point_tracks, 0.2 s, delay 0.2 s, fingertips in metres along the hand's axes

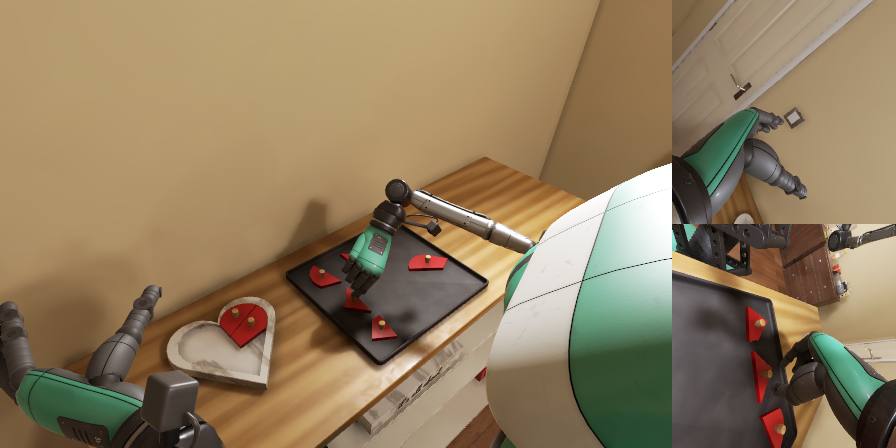R 46 136 971, -42 68 60, -19 58 -79, 14, tips 15 27 125, 15 68 125, 6 43 74, -10 40 66, -22 39 59. L -231 76 406, -29 -60 74, 95 -12 27, 96, tips 15 12 123, 21 -106 124, 4 -106 125, -13 -107 122, -28 -104 102. Base. Camera 748, 3 -80 -60
0: (382.5, 249.8, 0.899)
1: (357.0, 280.0, 0.985)
2: (354.7, 290.8, 0.958)
3 thumb: (0.015, 0.027, 0.125)
4 index: (0.015, 0.068, 0.125)
5 middle: (0.006, 0.043, 0.074)
6 ring: (-0.010, 0.040, 0.066)
7 little: (-0.022, 0.039, 0.059)
10: (59.5, 430.8, 0.317)
11: (149.9, 295.7, 0.422)
12: (8.6, 317.4, 0.390)
13 thumb: (0.015, 0.012, 0.123)
14 index: (0.021, -0.106, 0.124)
15 middle: (0.004, -0.106, 0.125)
16 ring: (-0.013, -0.107, 0.122)
17 little: (-0.028, -0.104, 0.102)
base: (0.000, 0.000, 0.000)

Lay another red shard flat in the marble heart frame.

0: (381.8, 252.5, 0.903)
1: (356.6, 282.3, 0.989)
2: (354.2, 293.1, 0.962)
3 thumb: (0.015, 0.026, 0.124)
7 little: (-0.021, 0.039, 0.059)
10: (59.4, 430.9, 0.317)
11: (149.8, 295.7, 0.422)
12: (8.5, 317.5, 0.390)
